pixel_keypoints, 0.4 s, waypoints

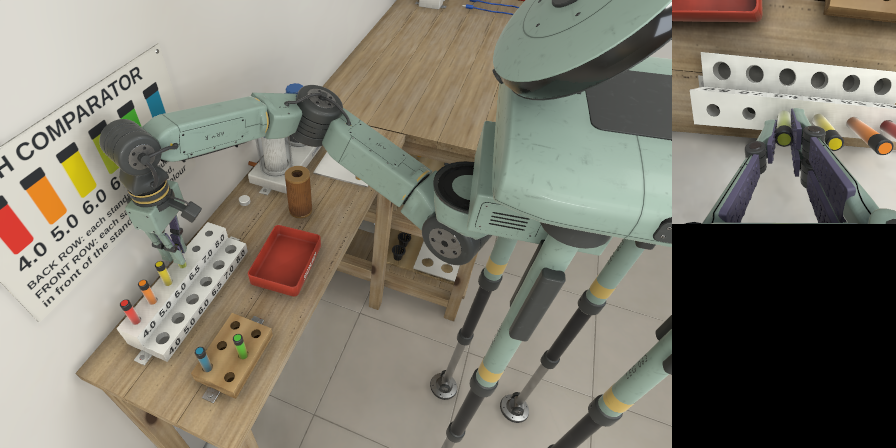R -310 50 863, 2 68 73, -31 70 -64, 14. Base. Camera 767, -1 -68 -73

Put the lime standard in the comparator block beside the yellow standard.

R321472501347523507333552494
